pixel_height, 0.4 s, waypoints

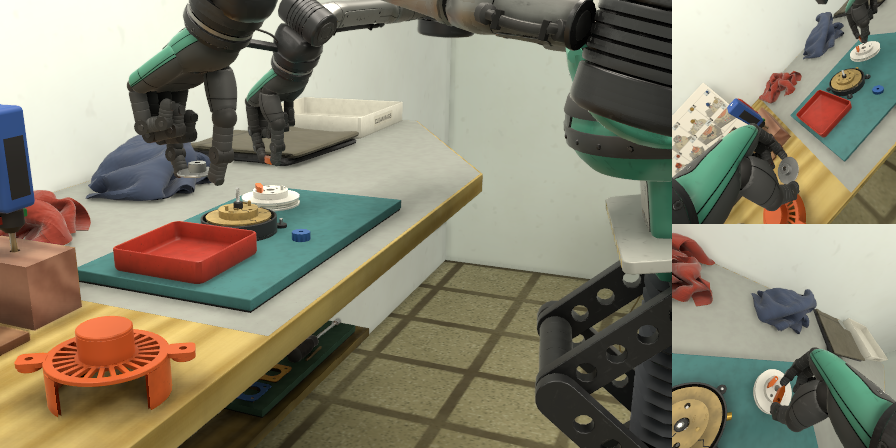R -104 237 1166, 1 100 -4, -53 4 85, 15, tips 15 25 124, 15 67 125, 6 43 72, -10 40 64, -21 39 58. L -133 161 739, 0 100 -1, 77 -1 -64, 21, tips 15 -21 124, 15 -71 125, 6 -43 71, -10 -41 63, -21 -40 57. Base. Camera 339, 0 28 96, 100 2 0

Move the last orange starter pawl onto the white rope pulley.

R278170068500527500486t500503500i500498499m500500500r500500500l500500500 L196165179500500500485t500497499i500503499m500500500r500500500l501500500 B500500500
